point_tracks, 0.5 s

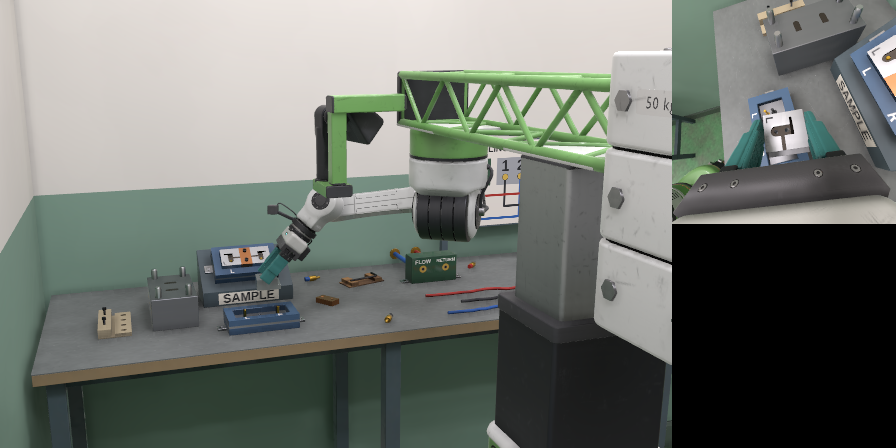R -170 121 1792, -64 76 5, -18 -21 96, 56. Base. Camera 1455, -1 -98 -22
0: (296.7, 234.9, 1.786)
1: (266.5, 276.9, 1.755)
2: (263.9, 268.3, 1.828)
base: (0.000, 0.000, 0.000)

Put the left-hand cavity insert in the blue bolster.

0: (277.1, 244.4, 1.762)
1: (247.0, 286.6, 1.732)
2: (243.0, 279.5, 1.788)
